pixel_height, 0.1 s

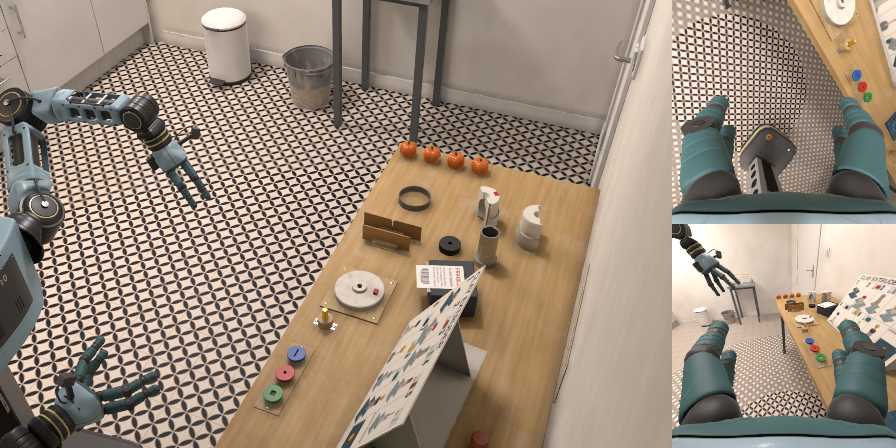R -389 1025 764, 56 7 82, 82 4 -57, 112, tips 19 -66 131, 19 66 131, -19 66 131, -19 -66 131. L -348 1037 1280, 42 90 -12, 41 -30 -86, 112, tips 19 66 131, 19 -66 131, -19 -66 131, -19 66 131. Base. Camera 1291, -1 67 74, 100 1 0

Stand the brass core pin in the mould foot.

R124365266 L192189254 B509557473
